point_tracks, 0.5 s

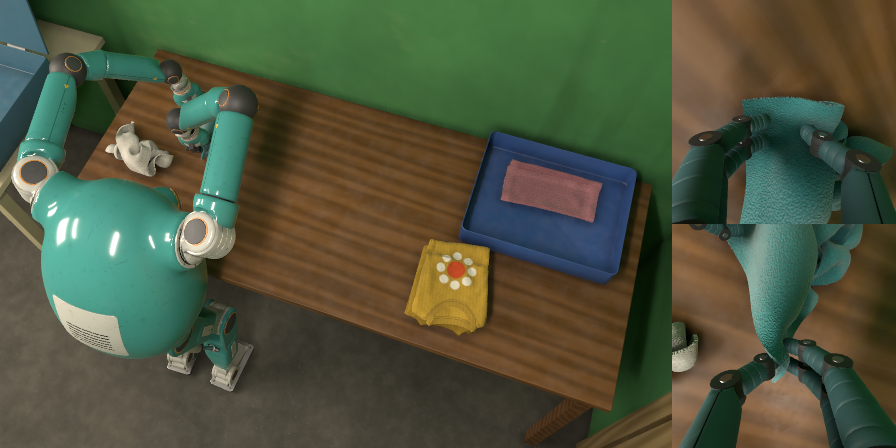R -404 -229 2047, 12 23 97, 99 -7 -10, 0, tips 0 -7 147, 12 5 148, -12 5 148. L -441 -367 2174, 22 36 91, 86 -50 -1, 31, tips 0 26 147, 12 -22 146, -12 -22 146. Base. Camera 1775, -3 -46 -89
0: (191.6, 134.7, 1.931)
1: (201.1, 149.1, 2.048)
2: (207.4, 148.5, 2.046)
3: (0.000, -0.007, 0.147)
4: (0.012, 0.005, 0.148)
5: (-0.012, 0.005, 0.148)
10: (185.3, 91.7, 2.065)
11: (207.5, 107.4, 2.174)
12: (194.1, 115.2, 2.174)
13: (0.000, 0.026, 0.147)
14: (0.012, -0.022, 0.146)
15: (-0.012, -0.022, 0.146)
base: (0.000, 0.000, 0.000)

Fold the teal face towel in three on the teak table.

0: (187.9, 135.3, 1.930)
1: (197.6, 149.7, 2.047)
2: (203.9, 149.1, 2.045)
3: (0.000, 0.020, 0.130)
4: (0.012, -0.016, 0.136)
5: (-0.012, -0.016, 0.137)
10: (182.1, 92.7, 2.067)
11: (202.6, 109.7, 2.177)
12: (188.2, 117.3, 2.174)
13: (0.000, 0.026, 0.146)
14: (0.012, -0.027, 0.147)
15: (-0.012, -0.026, 0.148)
